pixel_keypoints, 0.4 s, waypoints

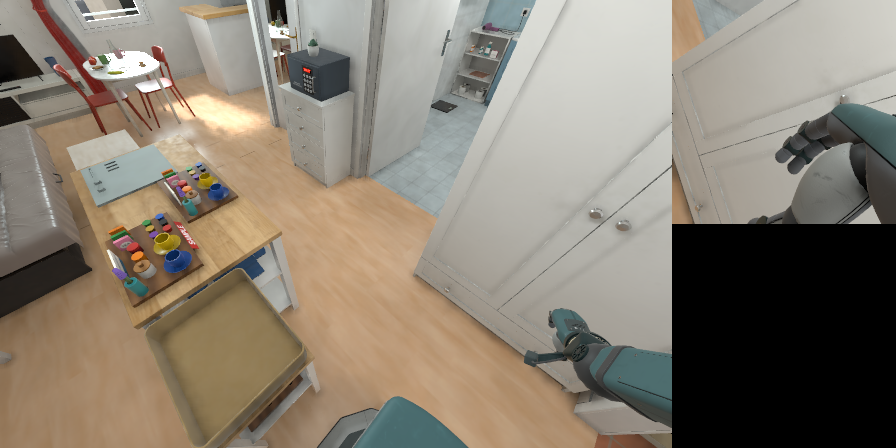R 514 268 583, 36 65 67, 38 -76 53, 56, tips 15 11 124, 21 83 126, 4 82 126. Base. Head 46 49. Camera 1650, 0 -66 -75

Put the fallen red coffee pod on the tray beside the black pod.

R732641497720699495717645501t500500500i500500500m500500500 B514500506
